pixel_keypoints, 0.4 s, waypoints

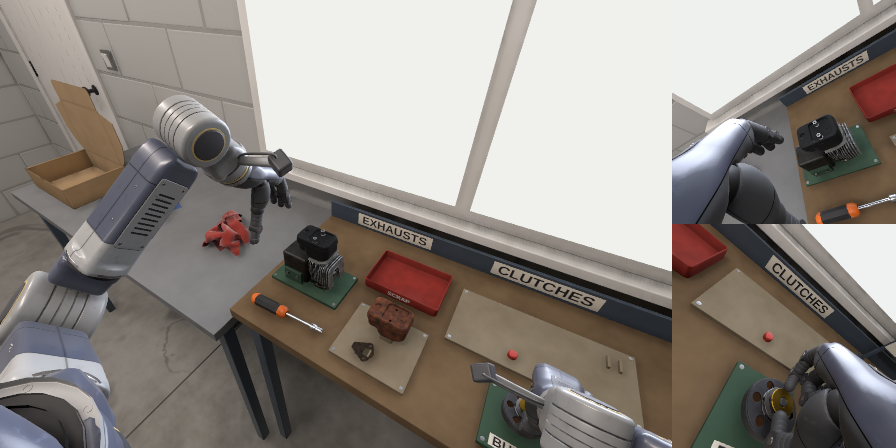R 324 309 522, 7 78 62, 60 -53 60, 14, tips 17 27 106, 18 65 108, 6 45 64, -10 42 58, -22 41 53. L -121 -10 586, 0 79 61, -34 57 -75, 96, tips 15 12 123, 21 -106 124, 4 -106 125, -13 -107 122, -28 -104 102. Base. Camera 1475, 0 -79 -61

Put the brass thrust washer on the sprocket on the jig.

R716726508689784515692768499t500502499i501495498m500500500r500499501l500500500 L426403499419518500449467500 B500500500
